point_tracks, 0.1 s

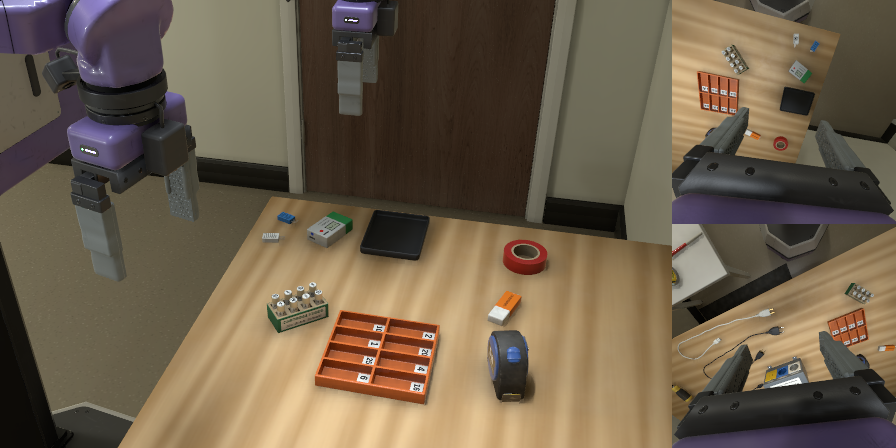R -169 9 710, 1 83 55, 47 -49 73, 94. L 30 -177 1027, 1 83 55, 22 -54 81, 94. Camera 1486, -1 -83 -55
0: (126.6, 111.2, 0.643)
1: (104.1, 266.1, 0.668)
2: (185.7, 202.6, 0.751)
10: (358.8, -3.8, 0.961)
11: (366.5, 70.6, 1.074)
12: (348.9, 105.7, 0.981)

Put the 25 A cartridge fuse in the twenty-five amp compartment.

0: (170.9, 130.9, 0.692)
1: (136.4, 264.6, 0.730)
2: (223.5, 215.6, 0.796)
10: (349.8, 29.9, 0.962)
11: (335.1, 101.5, 1.073)
12: (348.6, 139.1, 0.979)
